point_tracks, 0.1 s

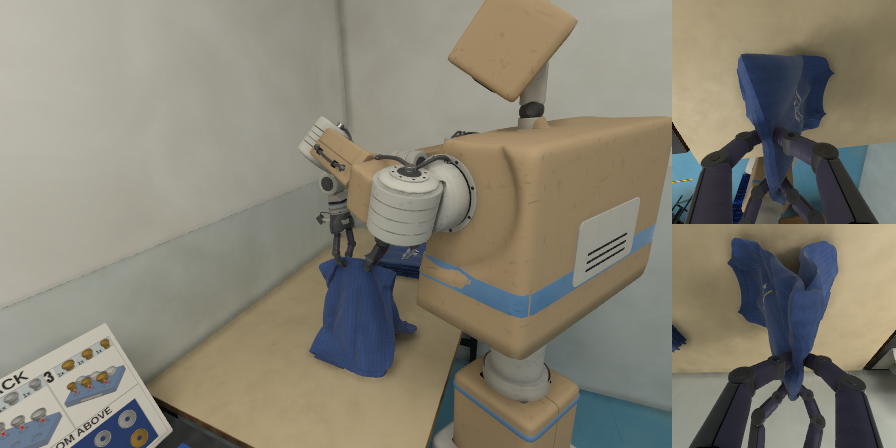R 105 115 969, -29 80 52, -56 31 -77, 1, tips 0 6 142, 0 23 145. L 36 105 1015, 17 95 26, 56 -31 77, 1, tips 0 -6 143, 0 -24 145. Base. Camera 692, -9 -95 -31
0: (388.0, 230.0, 0.906)
1: (374.1, 262.4, 0.977)
2: (370.6, 265.3, 0.961)
3: (0.000, 0.006, 0.142)
4: (0.000, 0.023, 0.145)
10: (340.3, 220.0, 0.984)
11: (349.1, 257.4, 1.023)
12: (345.3, 260.3, 1.007)
13: (0.000, -0.006, 0.143)
14: (0.000, -0.024, 0.145)
base: (0.000, 0.000, 0.000)

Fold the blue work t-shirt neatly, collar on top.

0: (387.8, 222.3, 0.900)
1: (373.8, 255.5, 0.970)
2: (370.3, 258.2, 0.955)
3: (0.000, 0.020, 0.133)
4: (0.000, -0.004, 0.133)
10: (339.3, 212.7, 0.977)
11: (348.1, 250.7, 1.016)
12: (344.5, 253.3, 1.000)
13: (0.000, -0.022, 0.132)
14: (0.000, 0.005, 0.132)
